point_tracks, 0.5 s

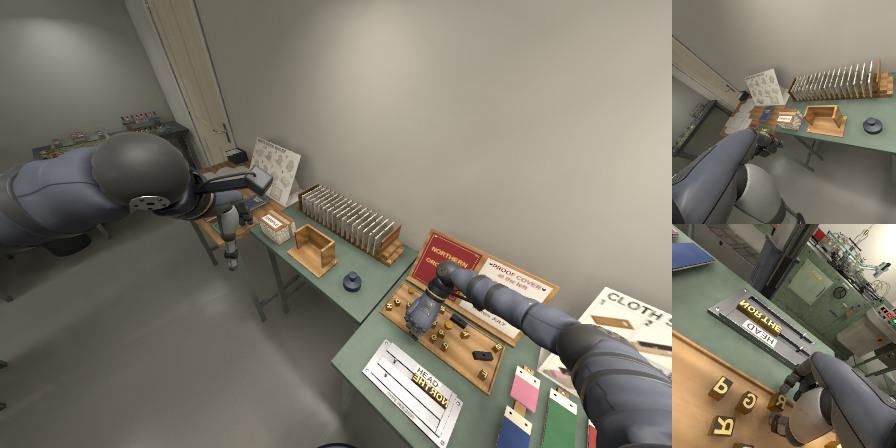R 266 346 717, 0 76 65, -72 45 -53, 15, tips 15 26 124, 15 68 125, 6 44 74, -10 40 66, -22 40 59. L -182 29 427, 0 76 64, 10 64 -76, 96, tips 15 12 123, 21 -106 124, 4 -106 125, -13 -107 122, -28 -104 102. Base. Camera 1617, 0 -76 -65
0: (428.4, 312.2, 0.639)
1: (421.0, 327.2, 0.726)
2: (415.4, 334.9, 0.708)
3: (0.015, 0.026, 0.124)
4: (0.015, 0.068, 0.125)
5: (0.006, 0.044, 0.074)
6: (-0.010, 0.040, 0.066)
7: (-0.022, 0.040, 0.059)
10: (218.2, 183.1, 0.349)
11: (231.6, 262.0, 0.383)
12: (245.7, 219.3, 0.471)
13: (0.015, 0.012, 0.123)
14: (0.021, -0.106, 0.124)
15: (0.004, -0.106, 0.125)
16: (-0.013, -0.107, 0.122)
17: (-0.028, -0.104, 0.102)
base: (0.000, 0.000, 0.000)

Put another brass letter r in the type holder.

0: (428.3, 312.4, 0.639)
1: (420.1, 328.4, 0.724)
2: (416.1, 334.0, 0.711)
3: (0.015, 0.033, 0.124)
4: (0.015, 0.061, 0.125)
5: (0.006, 0.044, 0.073)
7: (-0.021, 0.040, 0.058)
10: (218.2, 183.0, 0.349)
11: (231.6, 261.9, 0.383)
12: (245.7, 219.2, 0.471)
